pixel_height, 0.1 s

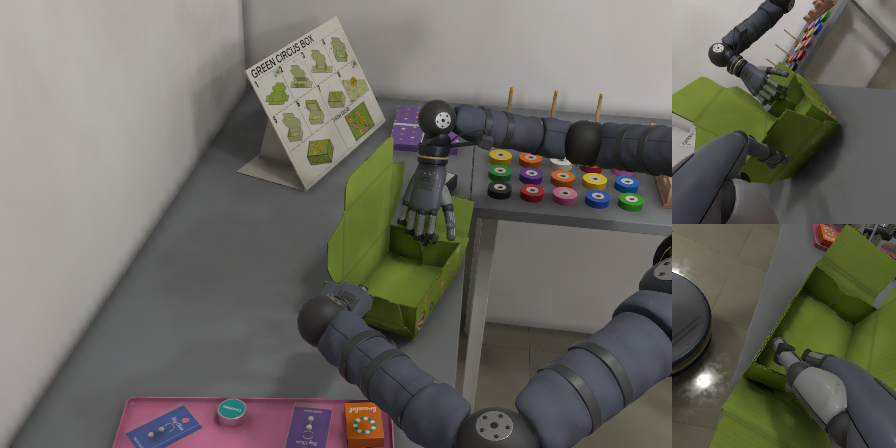R 209 900 1397, 22 96 19, -43 28 -86, 0, tips 64 96 79, 23 80 105, 5 84 111, -13 79 106, -32 68 91. L 23 877 1050, -13 91 39, -45 30 -84, 84, tips 15 3 125, 23 -94 128, 6 -99 126, -10 -41 66, -21 -39 60. Base. Camera 962, 0 54 84, 100 -1 0

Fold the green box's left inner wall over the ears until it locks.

R438233049503500496500i501502502m500501499r497505502l500501500 L352317095504502499498t500498500i500499498m500504500r500500500l500500500 B500500500
